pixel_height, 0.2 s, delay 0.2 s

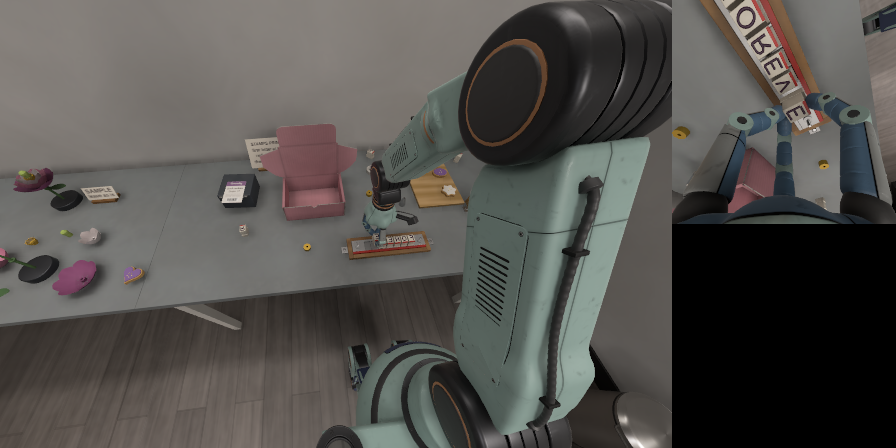R 129 625 366, 2 100 -3, -80 -1 -60, 18, tips 0 -6 146, 31 18 148, -7 5 147. Base. Head -6 57. Camera 700, 0 84 54, 100 0 0

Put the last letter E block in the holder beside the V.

R374235056500500500485t500503499i497497499m501499499 B500500500
